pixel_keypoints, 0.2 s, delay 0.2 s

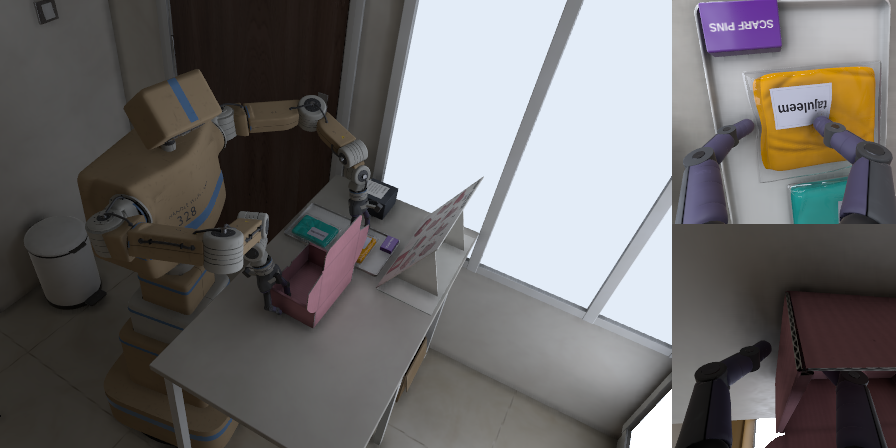R -160 242 1618, 27 78 56, 45 -62 64, 26, tips 0 -21 146, 0 21 146. L 85 40 1882, 7 88 48, -51 44 -74, 62, tips 0 40 146, 0 -39 147. Base. Camera 1297, 10 -74 -66

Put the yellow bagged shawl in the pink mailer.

R433557476444609478450596475i500501500 L522470501520522507527512496t500497500i500517500 B500500500
